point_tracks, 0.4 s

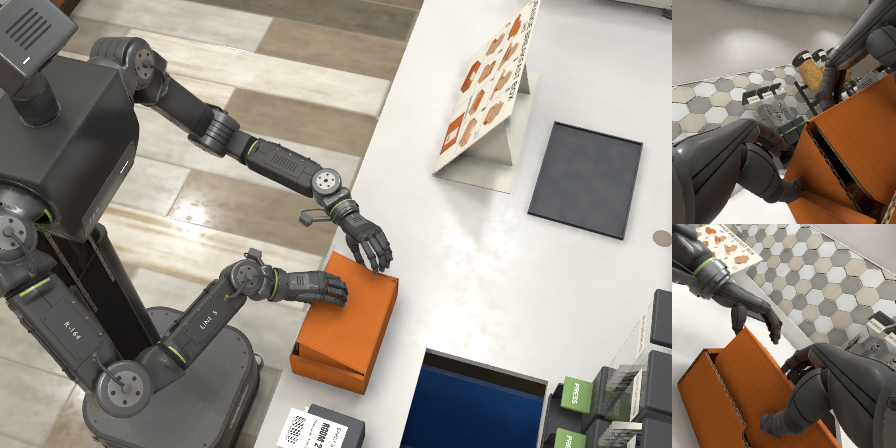R -19 145 1495, 41 47 78, 90 -32 -28, 55, tips 13 5 104, 18 73 105, 4 72 105, -10 72 102, -23 73 92. L 70 91 1543, 31 94 15, -46 1 89, 41, tips 13 -17 104, 18 -71 105, 3 -71 105, -11 -71 102, -23 -73 92. Base. Camera 2323, -3 -56 -83
0: (299.0, 269.4, 1.402)
1: (308.8, 300.0, 1.506)
2: (342.4, 288.9, 1.485)
3: (0.013, 0.005, 0.104)
4: (0.018, 0.073, 0.105)
5: (0.004, 0.072, 0.105)
6: (-0.010, 0.072, 0.102)
7: (-0.023, 0.073, 0.092)
10: (351.1, 212.5, 1.525)
11: (361.2, 266.0, 1.570)
12: (376.0, 267.4, 1.516)
13: (0.013, -0.017, 0.104)
14: (0.018, -0.071, 0.105)
15: (0.003, -0.071, 0.105)
16: (-0.011, -0.071, 0.102)
17: (-0.023, -0.073, 0.092)
base: (0.000, 0.000, 0.000)

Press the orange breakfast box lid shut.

0: (291.4, 272.3, 1.410)
1: (302.5, 302.0, 1.512)
2: (330.0, 293.3, 1.498)
3: (0.011, 0.014, 0.104)
4: (0.018, 0.066, 0.105)
5: (0.003, 0.069, 0.105)
10: (351.3, 214.4, 1.529)
11: (357.7, 267.3, 1.589)
12: (380.0, 269.5, 1.507)
13: (0.011, 0.015, 0.101)
